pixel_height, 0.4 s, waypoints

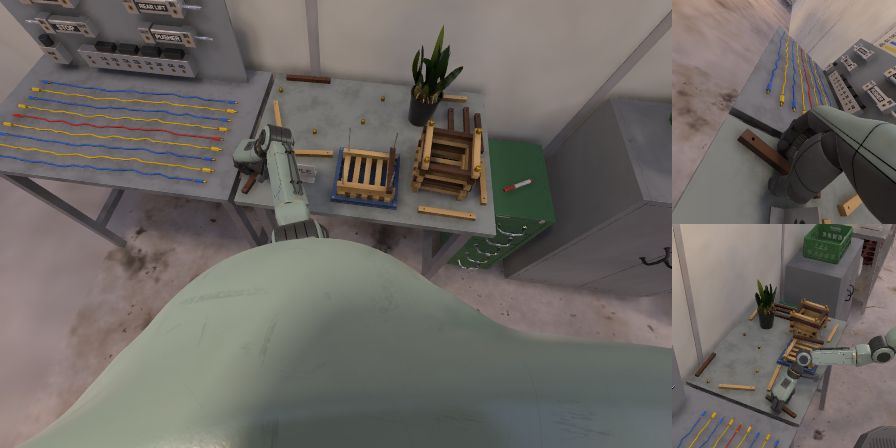R -268 858 614, 3 99 12, -91 -2 42, 42, tips 19 24 148, 30 88 150, 8 84 149, -14 49 78. Base. Camera 878, 0 90 44, 100 0 0

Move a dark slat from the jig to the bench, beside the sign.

R255171020500502500467t502526495i499489498m499490497r500500498
